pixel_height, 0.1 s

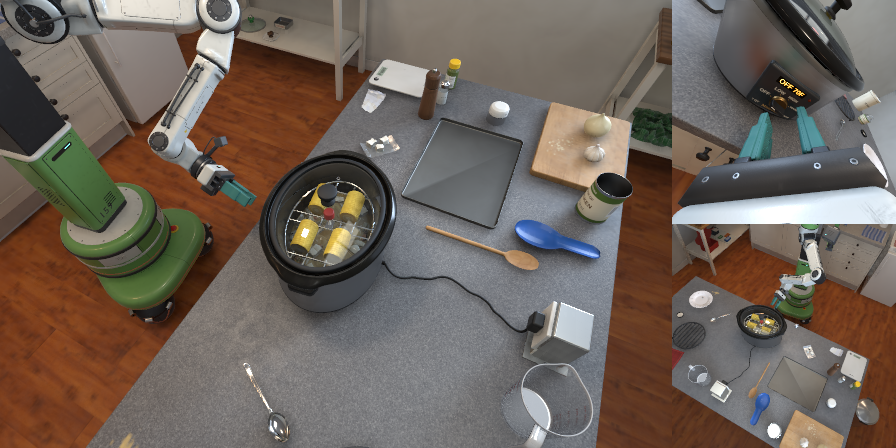R -249 765 618, 81 35 -48, -7 -73 -67, 36. Base. Camera 886, -2 82 57, 100 3 0

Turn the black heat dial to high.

R250206102474500497500 B500500500
